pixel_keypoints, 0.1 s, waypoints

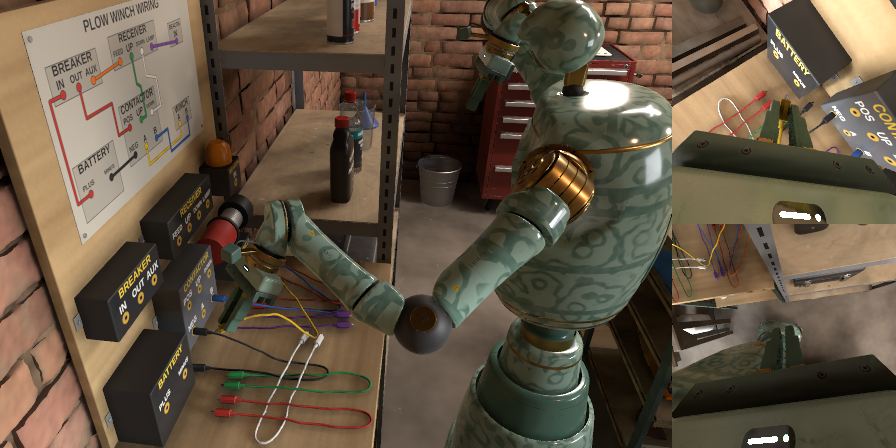R 312 -275 1227, -34 80 49, 6 -50 86, 6. L -192 175 957, -50 86 14, -55 -43 71, 14. Base. Camera 794, 0 -87 -50

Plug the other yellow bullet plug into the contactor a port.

R658245501635323498633316503 L430534528396607531398617540 B500500500
